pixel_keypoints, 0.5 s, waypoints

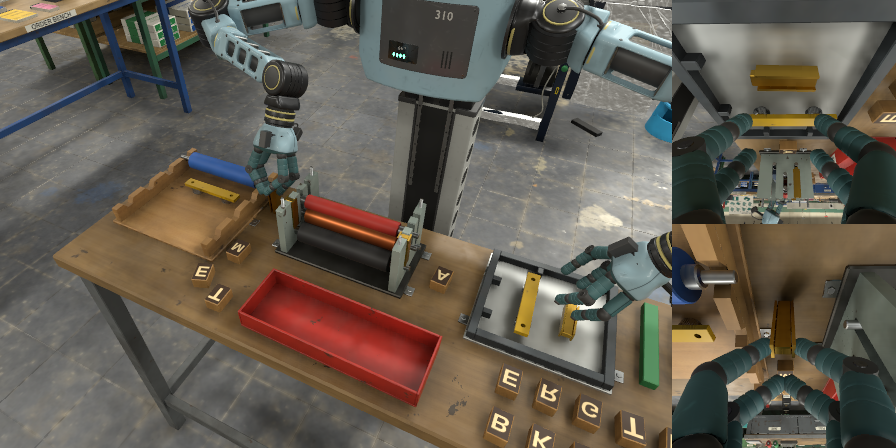R -138 -73 928, -19 93 32, 89 29 -34, 15, tips 19 -16 131, 19 15 130, -19 6 127, -19 -6 127. L 383 107 715, -49 44 75, -47 60 -65, 54, tips 19 34 131, 19 -36 131, -19 -34 131, -19 33 131. Base. Camera 1469, -1 -74 -67

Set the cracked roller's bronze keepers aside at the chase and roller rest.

R441361500429444497437448502t500515494i500478489m500488494r500512494 L795556480740635497728594469t500485498i500517498m500516498r500485498 B500500500
